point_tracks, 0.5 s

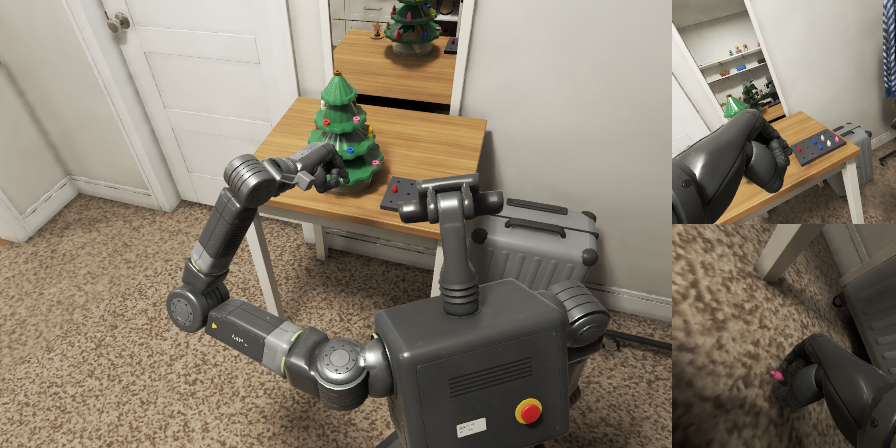R 498 640 1548, 22 76 60, -23 -56 79, 13, tips 15 27 124, 15 68 125, 6 43 74, -10 40 66, -21 39 59. L 17 -90 929, 59 39 70, -35 91 -22, 0, tips 21 -44 80, 17 -48 125, 6 -44 74, -10 -40 66, -22 -39 60. Base. Camera 1596, -7 -71 -70
0: (481.3, 393.3, 1.475)
1: (484.8, 416.9, 1.534)
2: (480.0, 408.2, 1.561)
3: (0.015, 0.027, 0.124)
4: (0.015, 0.068, 0.125)
5: (0.006, 0.043, 0.074)
6: (-0.010, 0.040, 0.066)
7: (-0.021, 0.039, 0.059)
10: (305.5, 148.4, 0.845)
11: (341.5, 183.0, 0.927)
12: (344.9, 174.2, 0.932)
13: (0.021, -0.044, 0.080)
14: (0.017, -0.048, 0.125)
15: (0.006, -0.044, 0.074)
16: (-0.010, -0.040, 0.066)
17: (-0.022, -0.039, 0.060)
base: (0.000, 0.000, 0.000)

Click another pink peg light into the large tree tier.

0: (481.7, 394.7, 1.478)
1: (484.3, 417.0, 1.541)
2: (480.2, 409.4, 1.564)
3: (0.015, 0.033, 0.124)
4: (0.016, 0.064, 0.125)
5: (0.006, 0.043, 0.073)
10: (305.5, 148.5, 0.845)
11: (341.4, 183.1, 0.928)
12: (344.8, 174.3, 0.932)
14: (0.016, -0.048, 0.125)
15: (0.006, -0.043, 0.074)
16: (-0.010, -0.040, 0.067)
